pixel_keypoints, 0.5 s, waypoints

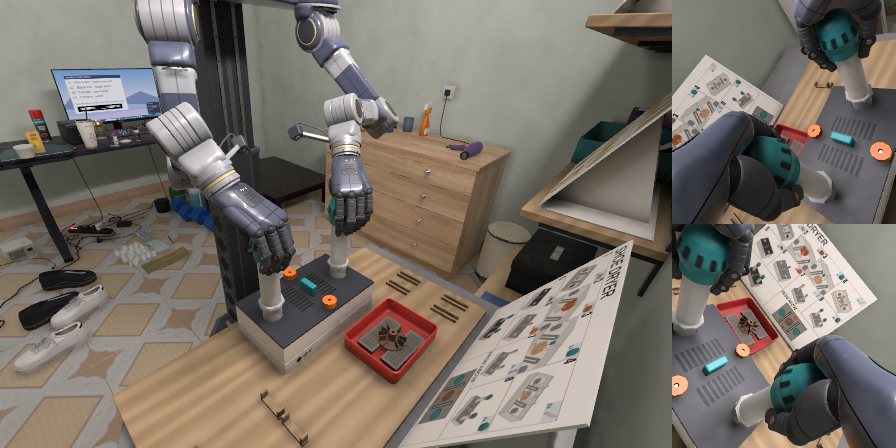R -115 60 549, 0 88 47, 95 15 -28, 28, tips 15 24 124, 22 66 126, 4 68 126, -12 61 122, -28 62 109. L 8 2 663, -6 90 43, -17 -44 88, 28, tips 16 -24 124, 21 -67 126, 4 -66 125, -12 -61 121, -28 -62 109. Base. Camera 529, 4 -88 -48

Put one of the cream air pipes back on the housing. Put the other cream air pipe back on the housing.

R428473520426564515443569524t501521494i499487496m501492497r500501500l500500500 L507433515501509505504520526t502478494i499515496m500506498r500500500l500500500 B500500500
